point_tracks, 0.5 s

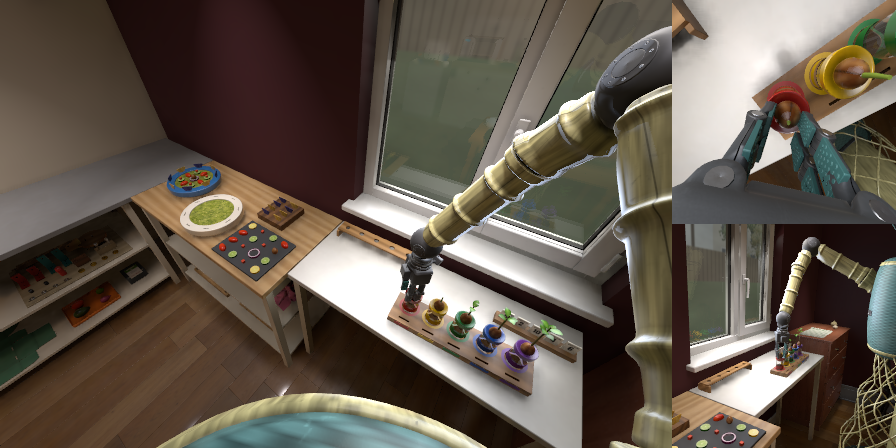R 250 224 860, 1 75 66, 11 66 -74, 32. Base. Camera 1668, 0 -75 -67
0: (417.4, 267.3, 0.780)
1: (407.5, 283.6, 0.879)
2: (412.6, 296.9, 0.840)
base: (0.000, 0.000, 0.000)

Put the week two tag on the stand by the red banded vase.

0: (417.4, 267.4, 0.780)
1: (406.4, 280.7, 0.888)
2: (413.8, 300.2, 0.832)
